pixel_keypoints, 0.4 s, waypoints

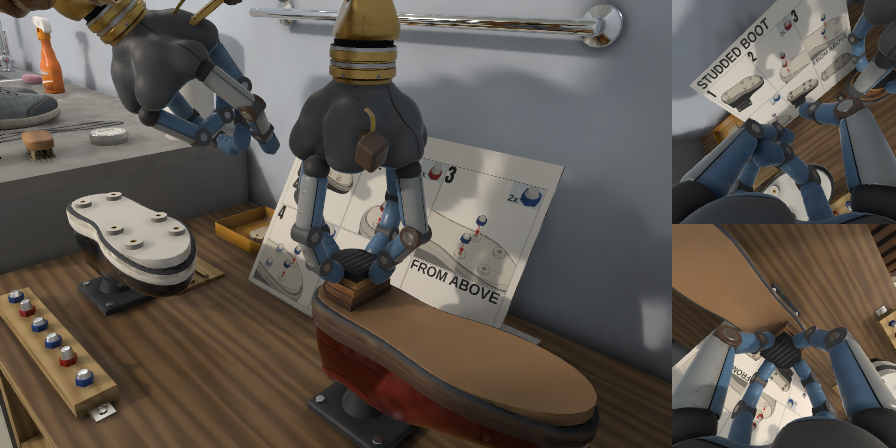R 20 34 539, -2 91 40, -73 -29 62, 45, tips 0 -32 178, 31 0 178, 1 33 178, -32 0 178. L -111 -101 643, 58 58 58, 66 9 -75, 65, tips 0 43 179, -6 0 165, 0 -42 179, 26 0 114. Camera 434, 2 -92 -39

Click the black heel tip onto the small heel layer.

R522381499544565496493533501t500499500i501500500m500501500r499500500 L337269500432375492390378508t500507500i554500514m500492501r428500565
